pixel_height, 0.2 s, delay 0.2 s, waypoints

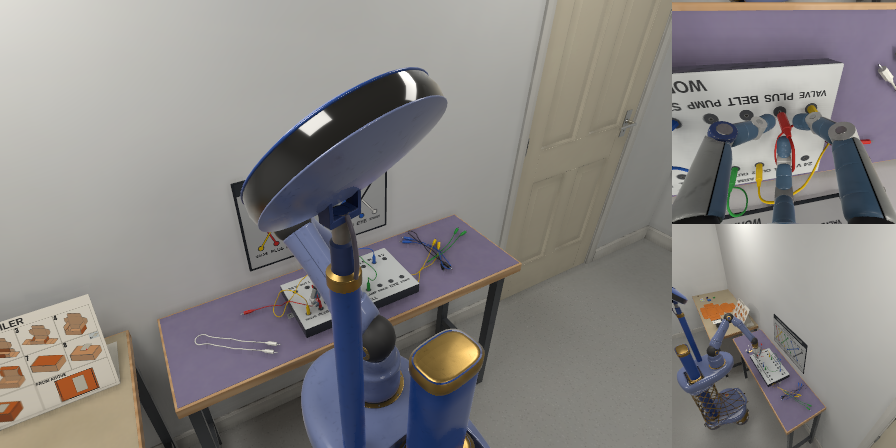R -115 1066 1089, -18 98 4, -98 -18 10, 24, tips 0 -20 146, 17 10 147, -17 10 147. Base. Camera 1157, -3 57 82, 100 6 0

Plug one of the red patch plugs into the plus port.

R319297096497495479501t500500500i500500500m500500500 B500501500
